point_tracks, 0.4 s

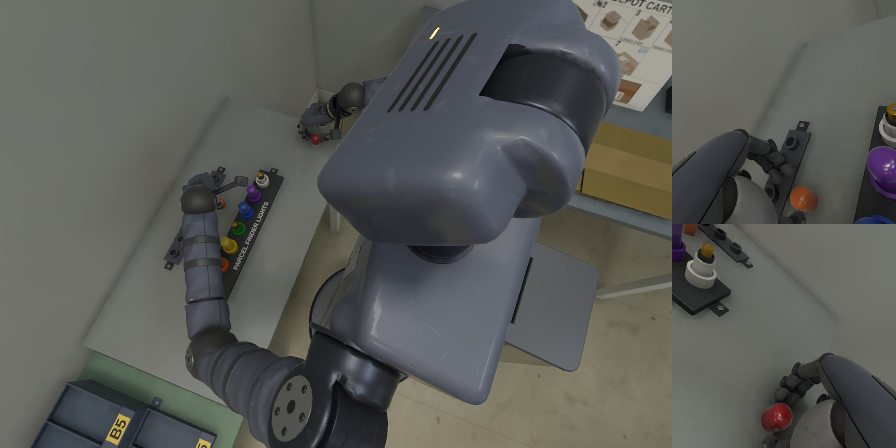R -62 -268 1046, -1 34 94, -96 -26 8, 36, tips 15 21 124, 23 73 125, 6 72 125, -10 40 66, -21 39 60. L -333 -72 941, 0 34 94, 49 82 -29, 36, tips 15 -21 124, 24 -72 125, 7 -73 125, -10 -41 66, -22 -40 59. Base. Camera 1777, 0 -34 -94
0: (312.7, 111.1, 0.933)
1: (323.6, 138.4, 1.044)
2: (306.2, 134.2, 1.048)
3: (0.015, 0.021, 0.124)
4: (0.023, 0.073, 0.125)
5: (0.006, 0.072, 0.125)
6: (-0.010, 0.040, 0.066)
7: (-0.021, 0.039, 0.060)
10: (199.3, 177.1, 0.828)
11: (219.3, 205.3, 0.933)
12: (211.5, 189.1, 0.949)
13: (0.015, -0.021, 0.124)
14: (0.024, -0.072, 0.125)
15: (0.007, -0.073, 0.125)
16: (-0.010, -0.041, 0.066)
17: (-0.022, -0.040, 0.059)
base: (0.000, 0.000, 0.000)

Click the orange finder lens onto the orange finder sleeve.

0: (312.7, 111.1, 0.933)
1: (323.6, 138.4, 1.044)
2: (306.1, 134.2, 1.048)
7: (-0.022, 0.039, 0.059)
10: (202.8, 181.4, 0.851)
11: (222.0, 208.6, 0.955)
12: (214.3, 192.6, 0.972)
14: (0.024, -0.073, 0.125)
17: (-0.021, -0.040, 0.059)
